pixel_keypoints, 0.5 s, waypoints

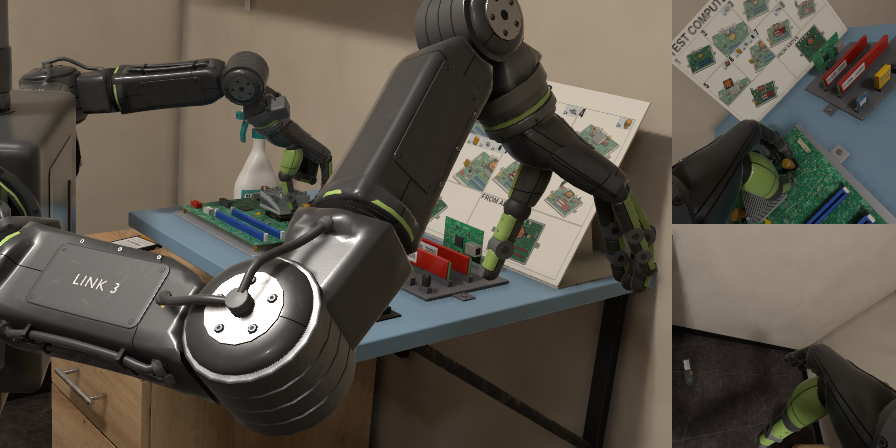R 187 37 834, -8 96 28, 99 4 14, 96, tips 15 -12 123, 21 106 124, 4 106 125, -13 107 122, -28 104 102. L -51 -31 1567, -8 96 27, -91 4 -42, 19, tips 15 -30 124, 24 -63 126, 5 -65 125, -10 -41 61, -22 -40 55. Base. Camera 1253, 7 -96 -28

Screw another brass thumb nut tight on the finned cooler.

R742357500 L474358499463473495473467504t500499500i500500500m501501500r500500504l500500502 B500500500
